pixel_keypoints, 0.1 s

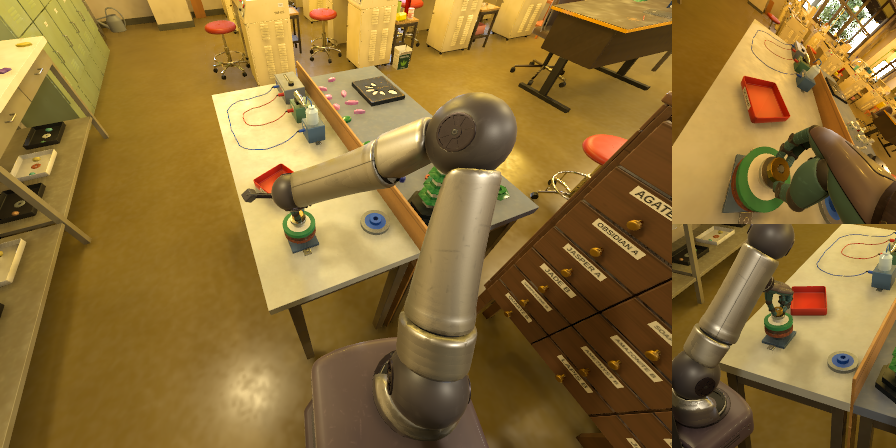R -111 -30 797, 0 61 79, 0 -79 61, 25, tips 11 27 124, 24 68 125, 6 65 124, -10 42 56, -22 42 51. Camera 734, 0 -62 -79

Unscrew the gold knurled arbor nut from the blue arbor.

R457439501460493497462473504t500498500i500502500m500502500r500500500l500500500
